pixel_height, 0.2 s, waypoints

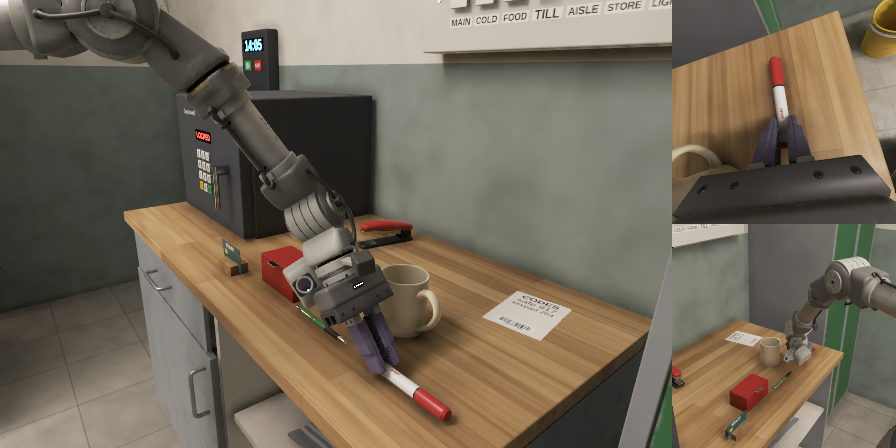R 68 373 519, 43 81 -39, -79 14 -59, 15. Camera 398, 0 32 95, 100 -1 0

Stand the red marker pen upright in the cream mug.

R385311096523513494485
